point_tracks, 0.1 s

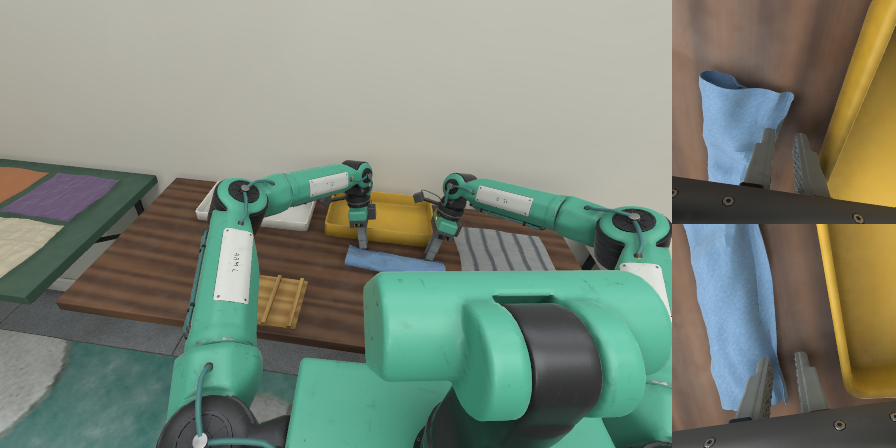R 268 83 995, -27 86 42, 16 -40 91, 22. L 80 53 1023, 14 90 42, 17 -44 88, 18. Base. Camera 698, 4 -78 -62
0: (446.1, 215.6, 0.944)
1: (429.5, 255.8, 0.976)
2: (428.2, 248.9, 1.014)
10: (357.9, 203.3, 0.972)
11: (362.9, 237.9, 1.040)
12: (361.6, 244.2, 1.006)
base: (0.000, 0.000, 0.000)

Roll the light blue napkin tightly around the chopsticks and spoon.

0: (446.1, 215.0, 0.945)
1: (429.6, 255.2, 0.977)
2: (428.3, 248.4, 1.015)
10: (357.5, 203.0, 0.972)
11: (362.8, 237.5, 1.039)
12: (361.5, 243.8, 1.006)
